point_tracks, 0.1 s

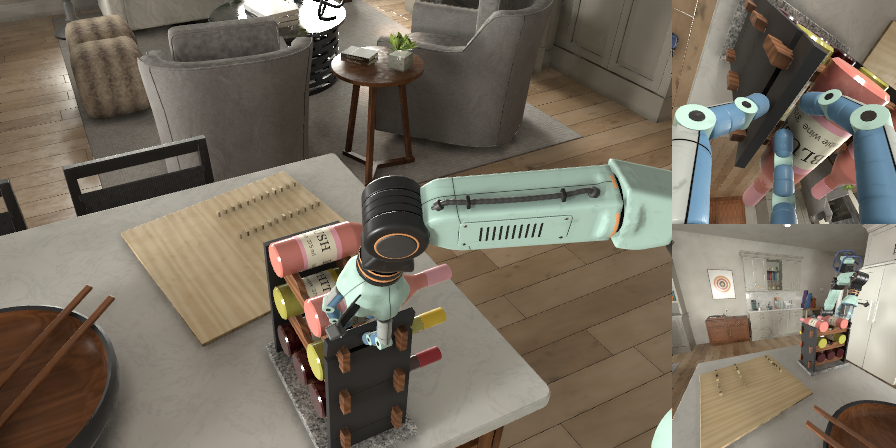R 37 142 898, -11 59 80, -42 -76 50, 30, tips 0 -23 147, 21 11 146, -20 11 146. Base. Camera 954, -2 -80 -60
0: (374.3, 278.6, 0.802)
1: (368.6, 336.4, 0.885)
2: (353.1, 307.1, 0.911)
3: (0.000, -0.023, 0.147)
4: (0.021, 0.011, 0.146)
5: (-0.020, 0.011, 0.146)
base: (0.000, 0.000, 0.000)

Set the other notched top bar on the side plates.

0: (373.5, 275.9, 0.802)
1: (367.6, 332.7, 0.887)
2: (352.3, 303.7, 0.911)
3: (0.000, -0.022, 0.147)
4: (0.019, 0.012, 0.147)
5: (-0.019, 0.013, 0.147)
